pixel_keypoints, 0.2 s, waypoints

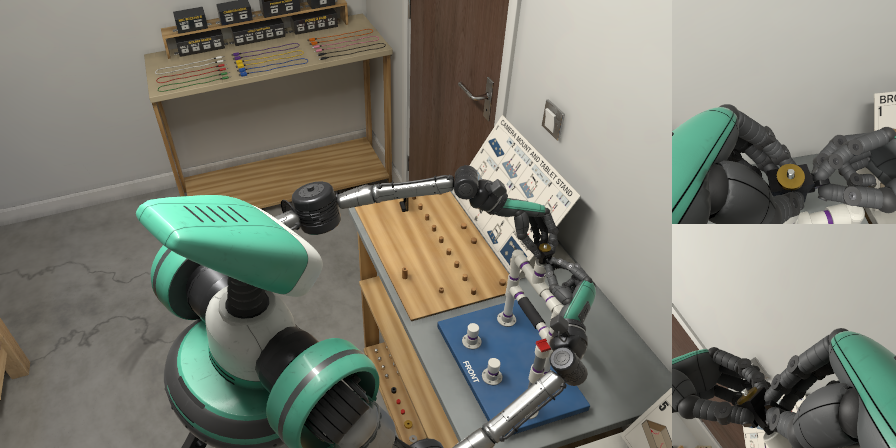R 457 91 1286, -33 -58 75, 85 -53 -4, 0, tips 15 39 124, 24 54 126, 6 55 126, -10 40 64, -21 39 58. L 443 55 1308, 36 93 6, -92 36 -15, 15, tips 14 -32 124, 20 -62 125, 3 -62 125, -12 -55 121, -28 -57 109. Base. Camera 1298, -7 -75 -66

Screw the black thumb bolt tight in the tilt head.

R751624505712564499718561502t502515494i498492497m499491496r500500497l501500498 L686460502701541502709536501t503465484i500522490m501514494r500499500l500500500 B500500500
